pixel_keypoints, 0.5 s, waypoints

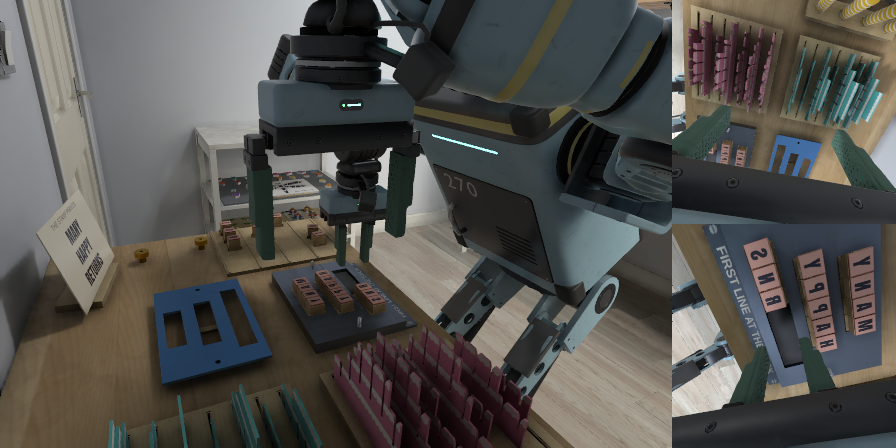R 29 57 749, -3 92 39, -93 11 -35, 34. L -1 6 362, -2 93 37, -91 14 -39, 110. Base. Camera 398, 3 -92 -38

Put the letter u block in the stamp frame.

R481408719492488699468489715 L501288500 B500500500
